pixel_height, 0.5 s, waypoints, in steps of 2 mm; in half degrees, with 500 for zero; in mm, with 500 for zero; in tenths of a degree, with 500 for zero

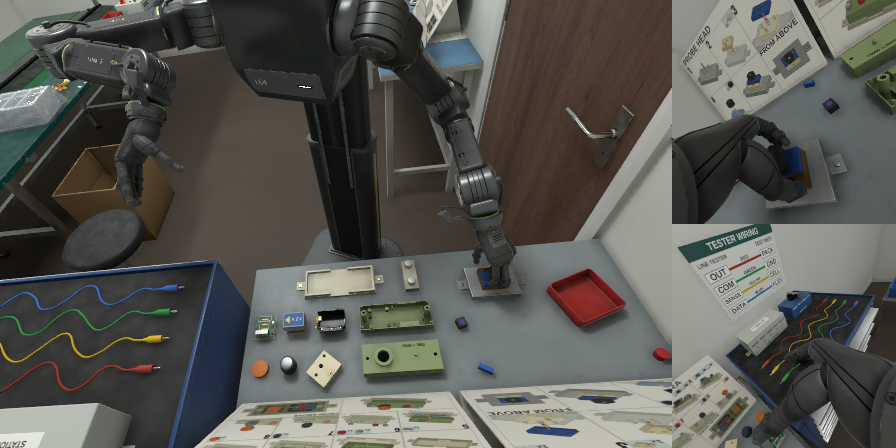R -368 374 448, 50 58 -64, -86 25 -44, 81, tips 13 -10 103, 18 89 104, 3 90 105, -11 90 102, -24 88 86. L 251 704 428, 0 100 0, -38 0 93, 52, tips 13 -8 105, 20 -70 106, 7 -75 106, -8 -34 56, -18 -33 50. Base. Camera 1563, -10 76 65, 99 13 0

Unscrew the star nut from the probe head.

R154181595500500500500 L496271432500500500499t500500500i499499500m498504500r500500500l500500499 B500500500
